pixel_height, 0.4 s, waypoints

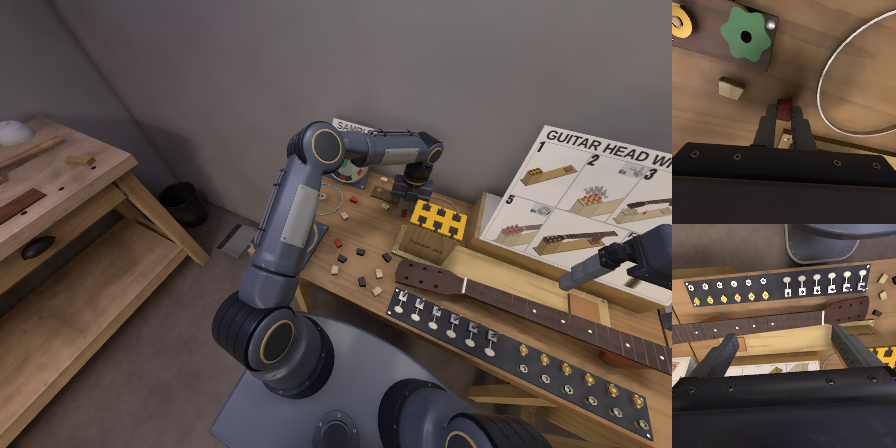R 382 326 102, 0 100 0, -90 0 44, 110. L 221 621 484, -3 99 -13, 97 -1 -26, 17. Base. Camera 650, 0 82 57, 100 0 0

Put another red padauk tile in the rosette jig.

R619299323 L389198073501479500483 B500500500
